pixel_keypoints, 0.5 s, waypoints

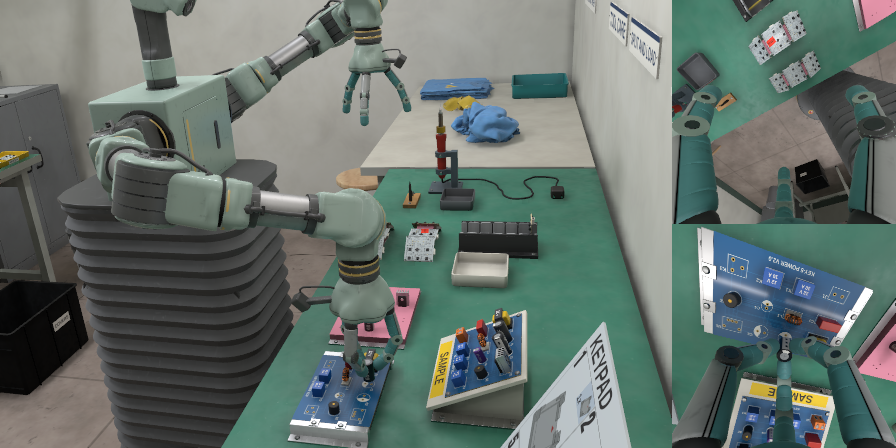R 47 212 1024, 8 92 37, 47 -37 81, 15, tips 0 -15 147, 13 8 146, -14 9 146. L 83 -254 1507, 8 93 37, -26 38 -89, 142, tips 0 82 147, 71 -41 147, -71 -41 147. Base. Camera 637, -8 -93 -37

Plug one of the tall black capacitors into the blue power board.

R524608503527716508532706497t500502499i498499499m503499499 L532250500 B500500500
